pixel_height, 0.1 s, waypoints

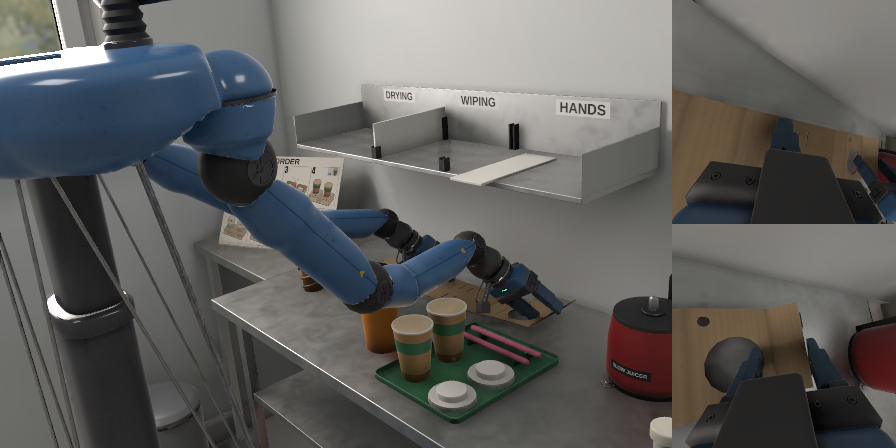R 386 683 1327, 71 71 -4, 52 -55 -66, 63. L 227 704 1614, 71 70 -3, 52 -56 -64, 0. Base. Camera 724, -3 31 95, 99 10 0

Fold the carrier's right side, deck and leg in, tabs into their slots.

R541308044477499482493 L449275017500501502501 B500500500
